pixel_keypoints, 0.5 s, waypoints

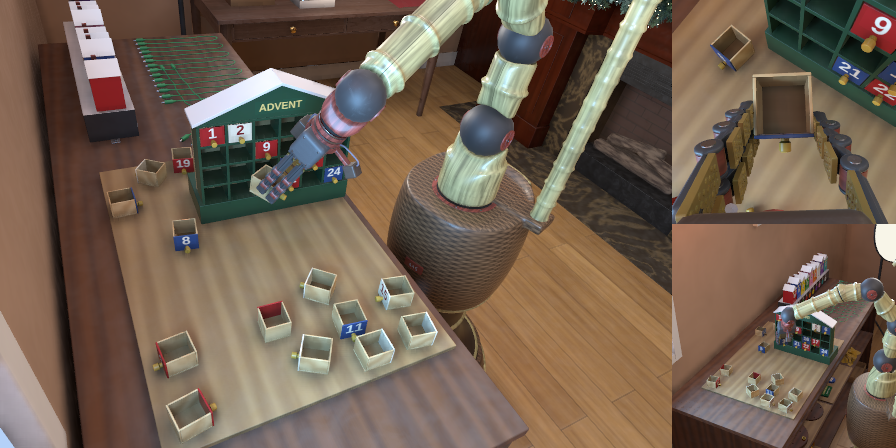R -114 -82 969, -56 44 71, 48 -53 70, 49. Camera 778, 11 -75 -65

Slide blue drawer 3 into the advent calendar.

R466338494432385525459375506
